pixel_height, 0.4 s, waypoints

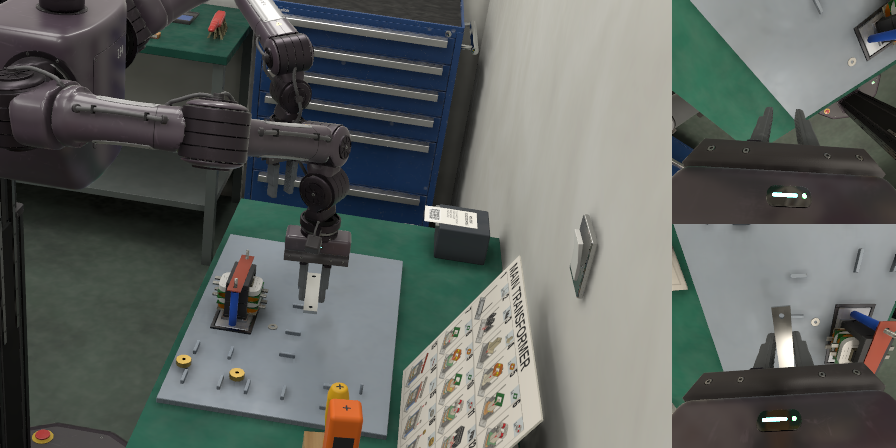R 61 880 1432, 1 100 0, -100 1 3, 24. L -16 828 1735, 0 100 0, -76 0 -65, 31. Base. Camera 975, 5 46 89, 99 -12 0

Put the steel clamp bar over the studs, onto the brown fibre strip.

R258261134500507501492 L280188147 B500500500
